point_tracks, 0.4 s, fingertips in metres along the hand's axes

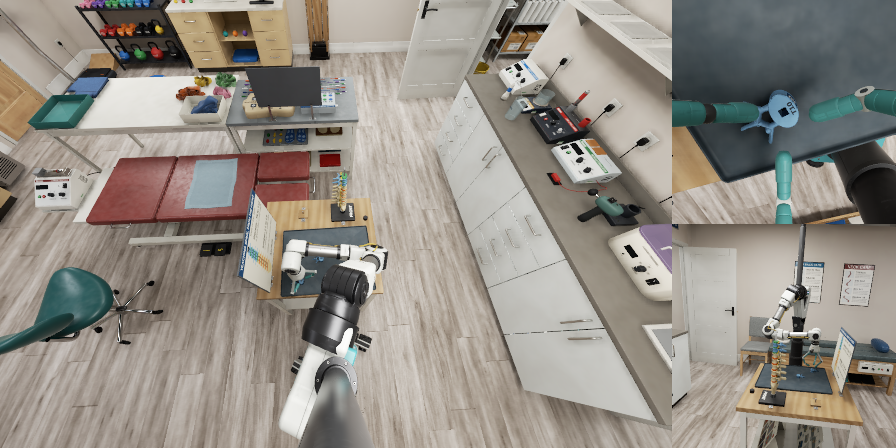R -187 302 1199, 0 47 88, 70 63 -34, 47, tips 0 -30 168, 26 15 167, -26 15 168. Base. Head -69 61. Camera 2030, 0 -47 -88
0: (296.6, 273.2, 1.093)
1: (296.1, 274.9, 1.210)
2: (304.2, 283.9, 1.187)
3 thumb: (0.000, -0.030, 0.168)
4 index: (0.026, 0.015, 0.167)
5 middle: (-0.026, 0.015, 0.168)
base: (0.000, 0.000, 0.000)
head: (-1.208, 1.072)

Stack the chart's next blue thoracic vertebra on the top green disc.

0: (297.2, 274.7, 1.118)
1: (296.8, 276.2, 1.236)
2: (304.5, 285.2, 1.213)
3 thumb: (0.000, -0.030, 0.167)
5 middle: (-0.025, 0.014, 0.168)
